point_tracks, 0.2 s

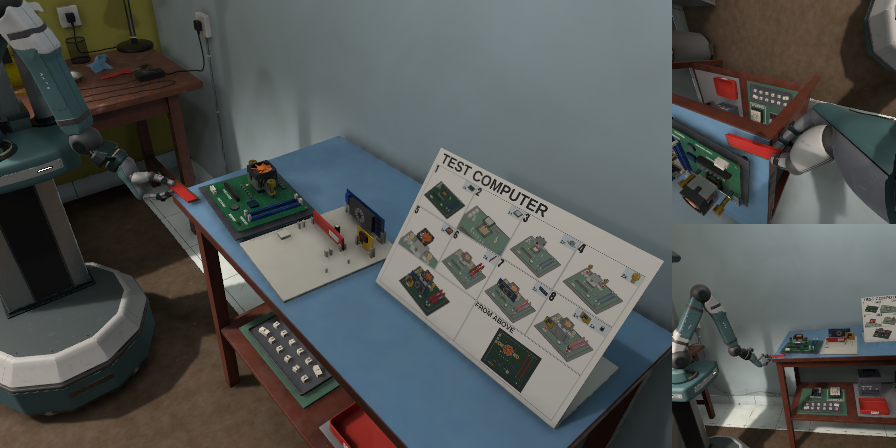R -431 -96 1364, 100 4 2, -4 87 49, 2, tips 15 37 124, 21 54 125, 5 55 125. Base. Camera 735, 0 -81 -59
0: (124.1, 184.3, 1.362)
1: (169.7, 182.4, 1.359)
2: (170.7, 190.1, 1.370)
3: (0.015, 0.037, 0.124)
4: (0.021, 0.054, 0.125)
5: (0.005, 0.055, 0.125)
base: (0.000, 0.000, 0.000)

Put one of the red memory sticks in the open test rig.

0: (123.8, 180.2, 1.352)
1: (169.9, 178.5, 1.349)
2: (170.8, 185.5, 1.359)
3: (0.016, 0.048, 0.121)
4: (0.020, 0.048, 0.123)
5: (0.005, 0.052, 0.124)
